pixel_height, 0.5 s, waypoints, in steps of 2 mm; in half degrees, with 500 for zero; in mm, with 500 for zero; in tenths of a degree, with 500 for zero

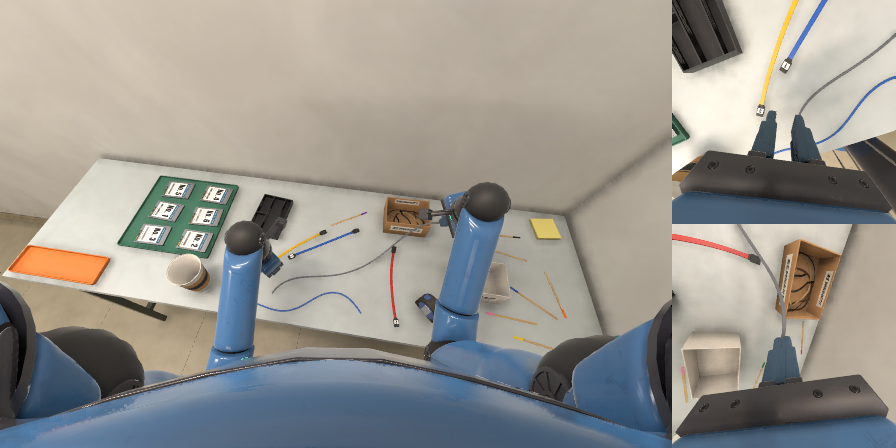R 293 616 375, 7 92 38, -23 -35 91, 0. L -182 711 287, 2 99 14, 72 8 -69, 24. Base. Camera 1596, 0 86 51, 100 0 0

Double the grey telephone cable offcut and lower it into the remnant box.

R445221490 L271289411484481500500 B500500500
